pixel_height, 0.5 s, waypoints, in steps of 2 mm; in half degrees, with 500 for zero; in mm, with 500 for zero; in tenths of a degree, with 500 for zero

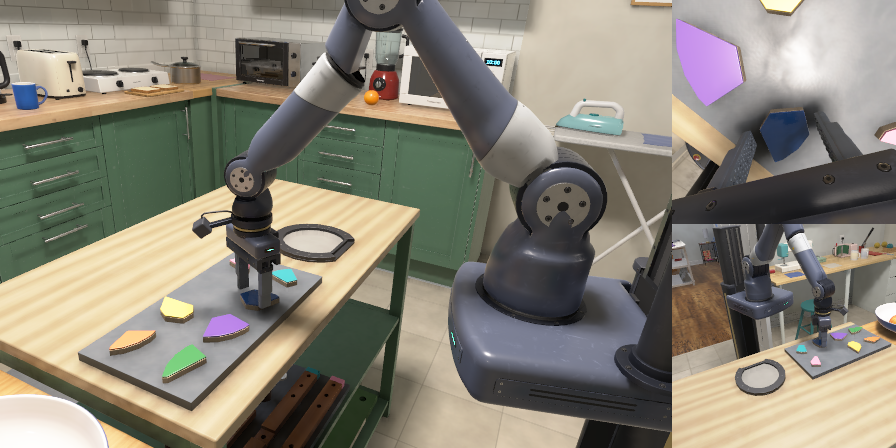R -125 463 748, 1 100 0, -63 1 78, 67. Base. Camera 1306, 2 40 92, 100 -6 0

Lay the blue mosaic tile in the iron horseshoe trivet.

R253293418500500501474 B500500500
